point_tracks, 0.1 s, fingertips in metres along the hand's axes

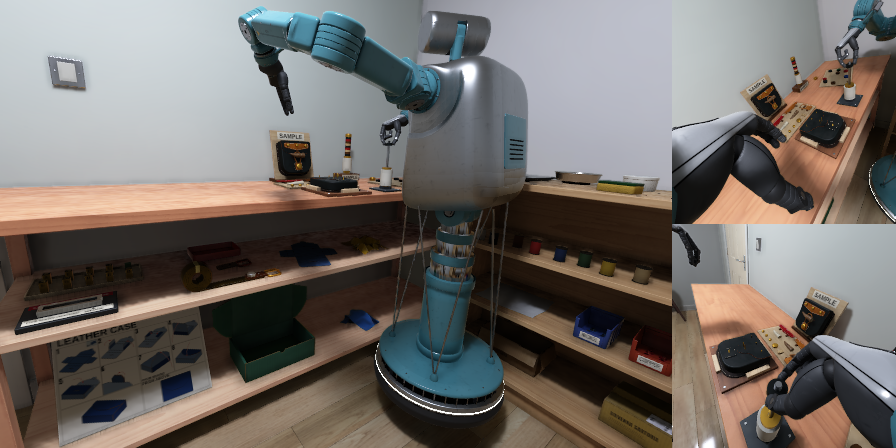R 225 -350 1310, -16 95 -26, -95 -8 32, 14, tips 16 26 124, 15 64 125, 7 45 62. L -140 -347 918, 29 91 28, 13 25 -96, 81, tips 15 1 124, 21 -95 126, 5 -95 125. Base. Camera 996, 5 -97 -24
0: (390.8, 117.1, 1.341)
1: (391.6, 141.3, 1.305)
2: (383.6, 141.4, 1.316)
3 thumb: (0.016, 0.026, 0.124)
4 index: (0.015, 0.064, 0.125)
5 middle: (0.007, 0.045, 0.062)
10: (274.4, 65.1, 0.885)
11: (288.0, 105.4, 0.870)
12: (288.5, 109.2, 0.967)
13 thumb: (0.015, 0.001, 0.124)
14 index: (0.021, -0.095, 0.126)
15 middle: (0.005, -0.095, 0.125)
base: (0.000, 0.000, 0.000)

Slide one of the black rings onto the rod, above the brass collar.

0: (391.7, 123.1, 1.346)
1: (389.9, 147.5, 1.313)
2: (385.3, 147.3, 1.319)
3 thumb: (0.017, 0.041, 0.120)
4 index: (0.018, 0.050, 0.121)
10: (274.4, 65.0, 0.885)
11: (288.1, 105.3, 0.870)
12: (288.5, 109.1, 0.967)
14 index: (0.021, -0.096, 0.125)
